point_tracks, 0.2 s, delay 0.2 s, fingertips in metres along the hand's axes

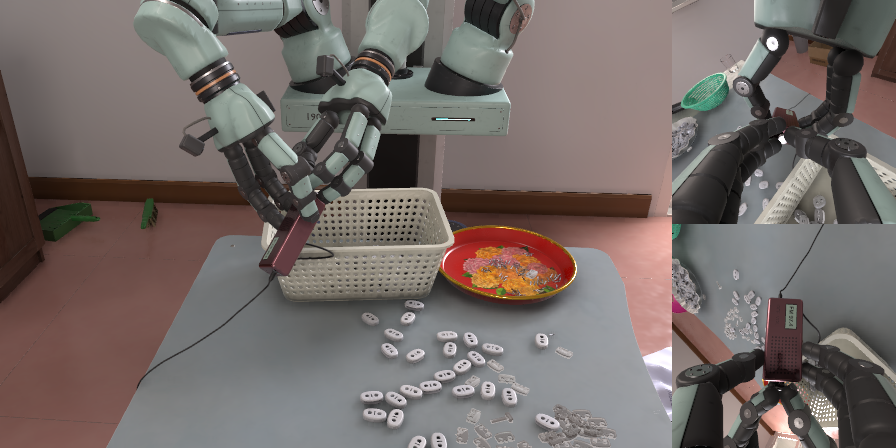R -55 -19 854, 51 83 23, -48 5 88, 43, tips 0 -35 176, 15 31 178, -15 31 178. L -29 -55 868, -42 86 -30, -69 -10 71, 0, tips 0 11 175, 15 -6 176, -15 -14 178. Camera 572, -1 -88 -47
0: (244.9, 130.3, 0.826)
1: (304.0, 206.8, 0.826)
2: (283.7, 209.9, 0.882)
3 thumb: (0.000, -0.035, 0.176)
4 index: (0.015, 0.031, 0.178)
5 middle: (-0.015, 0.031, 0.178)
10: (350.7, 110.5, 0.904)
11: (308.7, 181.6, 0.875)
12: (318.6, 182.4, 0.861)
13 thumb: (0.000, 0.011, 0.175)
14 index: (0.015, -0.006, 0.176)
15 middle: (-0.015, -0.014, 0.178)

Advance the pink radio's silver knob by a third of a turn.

0: (247.1, 127.2, 0.826)
1: (304.4, 203.6, 0.832)
2: (288.7, 206.4, 0.875)
3 thumb: (0.000, -0.005, 0.165)
4 index: (0.015, 0.007, 0.170)
5 middle: (-0.015, 0.008, 0.170)
10: (347.1, 115.5, 0.907)
11: (307.4, 188.1, 0.879)
12: (312.4, 185.2, 0.861)
13 thumb: (0.000, 0.010, 0.175)
15 middle: (-0.015, -0.009, 0.176)
